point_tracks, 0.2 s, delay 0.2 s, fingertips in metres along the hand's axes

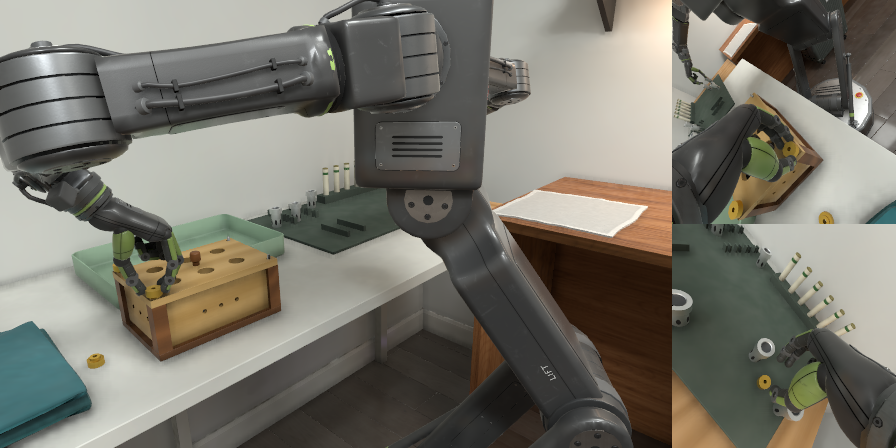R 271 -135 1515, 3 95 31, -91 -10 41, 35, tips 15 22 124, 24 72 125, 6 72 125, -10 40 66, -21 40 59. L -275 90 735, 3 95 32, -90 17 -41, 16, tips 15 -31 124, 24 -64 126, 6 -61 124, -10 -41 65, -21 -39 58. Base. Camera 1192, -3 -95 -31
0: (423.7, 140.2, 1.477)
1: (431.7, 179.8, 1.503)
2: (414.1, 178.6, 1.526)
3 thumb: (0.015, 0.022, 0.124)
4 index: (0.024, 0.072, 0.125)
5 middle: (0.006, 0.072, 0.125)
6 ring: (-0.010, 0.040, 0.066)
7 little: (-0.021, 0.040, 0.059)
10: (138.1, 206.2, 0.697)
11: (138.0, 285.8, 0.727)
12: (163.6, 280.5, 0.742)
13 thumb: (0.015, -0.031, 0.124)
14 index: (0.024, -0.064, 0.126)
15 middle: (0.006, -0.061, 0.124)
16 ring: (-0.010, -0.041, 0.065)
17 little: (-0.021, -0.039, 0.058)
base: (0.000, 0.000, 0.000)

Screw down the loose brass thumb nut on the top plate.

0: (423.8, 140.2, 1.478)
1: (431.7, 179.8, 1.504)
2: (414.2, 178.7, 1.526)
10: (139.1, 206.4, 0.698)
11: (144.7, 283.9, 0.734)
12: (159.0, 282.3, 0.738)
13 thumb: (0.017, -0.052, 0.117)
14 index: (0.021, -0.050, 0.121)
15 middle: (0.006, -0.054, 0.121)
16 ring: (-0.010, -0.040, 0.061)
17 little: (-0.020, -0.039, 0.054)
